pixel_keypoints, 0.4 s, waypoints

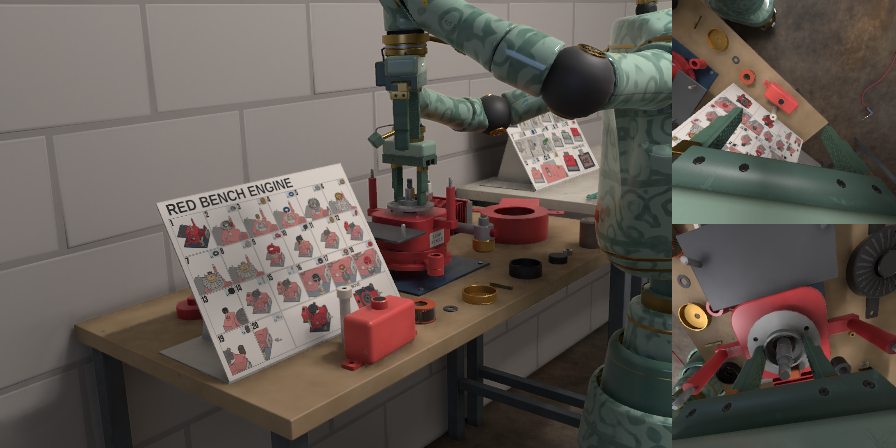R 157 -56 1605, 4 97 25, -71 -14 69, 52. L 110 -134 1152, 5 97 24, -23 24 -94, 110. Base. Camera 1263, -5 -97 -24

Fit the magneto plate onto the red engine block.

R571379501584464503562459499 L569248500 B500500500
